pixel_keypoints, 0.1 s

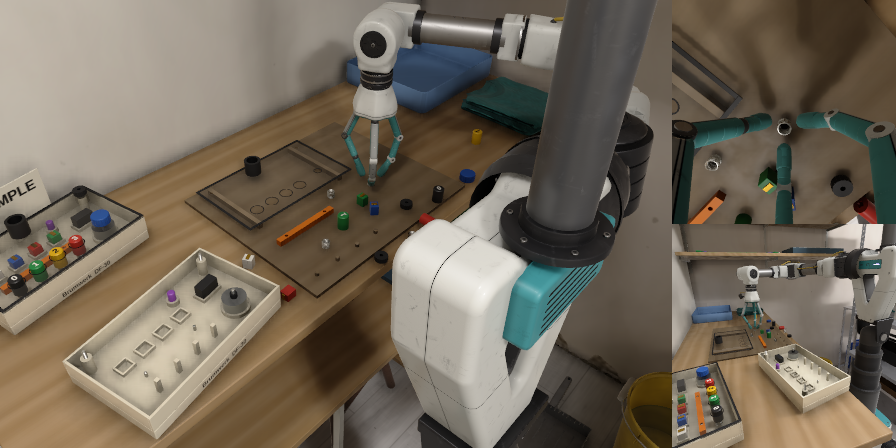R 73 -103 1183, -1 77 64, 85 34 -40, 28, tips 0 -21 200, 18 11 199, -18 10 199. Base. Camera 711, 0 -77 -64

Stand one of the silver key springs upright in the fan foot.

R537356506524425505544436505t500500500i500500500m500500500 B500500500
